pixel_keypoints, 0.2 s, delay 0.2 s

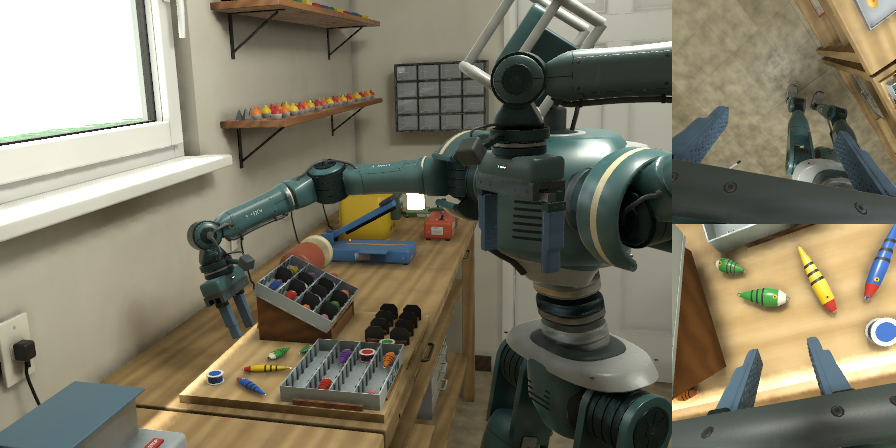R -197 216 1439, 35 93 14, -33 26 -91, 48. L 225 33 848, 5 98 22, -39 -18 90, 110. Base. Camera 603, -5 -97 -22

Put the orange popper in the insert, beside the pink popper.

R370573513399640510384659510 L681394500 B500500500
